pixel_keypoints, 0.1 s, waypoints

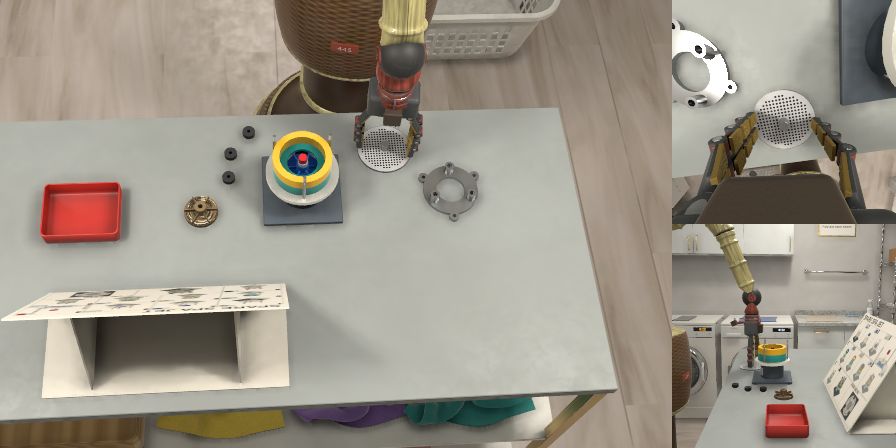R 97 -161 1767, -5 45 89, -100 -7 -2, 86. Base. Camera 1522, 5 -45 -89

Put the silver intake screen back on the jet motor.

R554325500565378500531375500 B500499500
